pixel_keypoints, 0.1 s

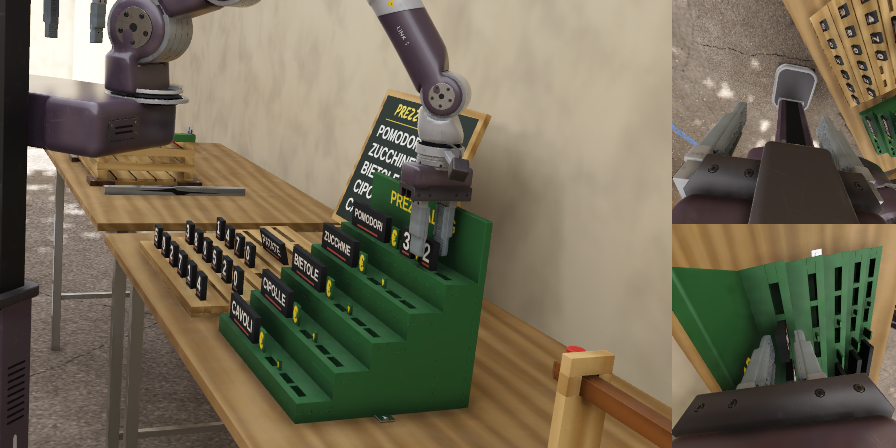R 137 33 1380, -9 97 22, -92 1 -40, 28. L -504 -365 1800, -10 97 22, 92 17 -34, 94. Base. Camera 545, 9 -97 -22

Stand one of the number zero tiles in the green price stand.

R600413500605531500577532500 L241130500 B500500500
